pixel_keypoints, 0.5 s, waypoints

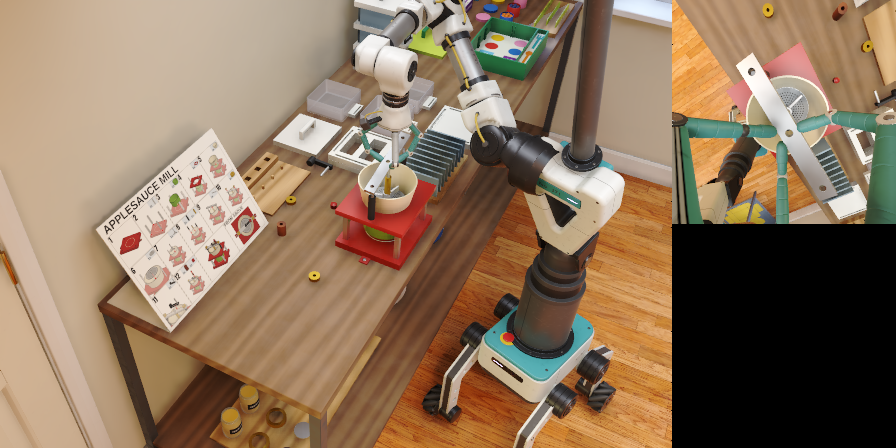R 134 -130 1770, 0 73 69, -1 -69 73, 25, tips 0 -17 165, 23 12 167, -13 5 166. Base. Camera 2119, 0 -73 -69

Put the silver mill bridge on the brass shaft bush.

R558358510554428503554419499t500501500i493497497m506500497 B500500500
